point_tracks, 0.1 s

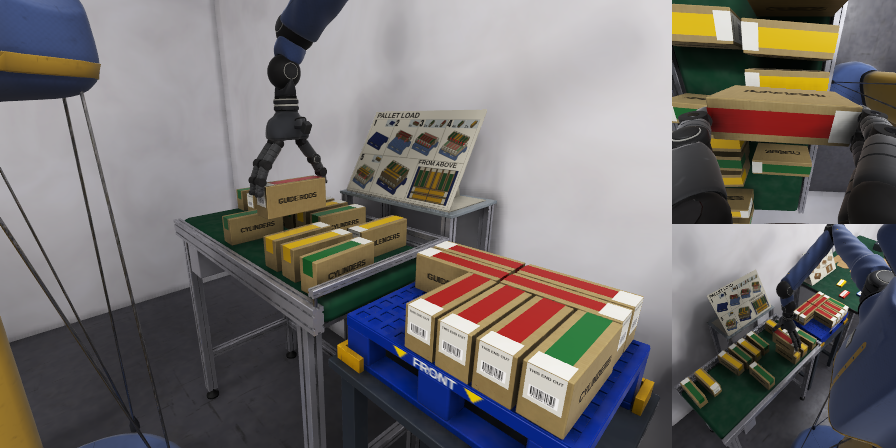R -114 -101 931, 3 95 30, -77 21 -60, 152, tips 0 -99 172, 15 97 173, -15 98 173. Base. Camera 372, -2 -96 -30
0: (287.1, 134.7, 0.895)
1: (317.5, 178.5, 0.982)
2: (259.8, 188.5, 0.880)
3: (0.000, -0.099, 0.172)
4: (0.015, 0.097, 0.173)
5: (-0.015, 0.098, 0.173)
base: (0.000, 0.000, 0.000)

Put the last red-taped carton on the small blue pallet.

0: (299.8, 135.6, 0.845)
1: (330.5, 181.6, 0.933)
2: (271.1, 192.5, 0.830)
3: (0.000, -0.068, 0.182)
4: (0.015, 0.072, 0.183)
5: (-0.015, 0.075, 0.181)
